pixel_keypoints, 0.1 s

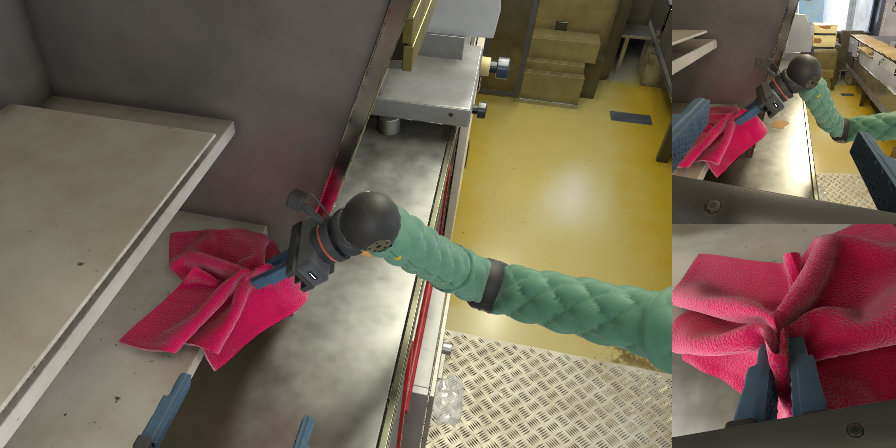R -119 84 966, -82 42 39, 3 -64 76, 11. L -87 173 560, 23 -58 79, 95 32 -4, 110. Camera 1928, 0 -76 -65

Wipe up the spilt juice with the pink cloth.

R515536505455590513457573509 L352907500
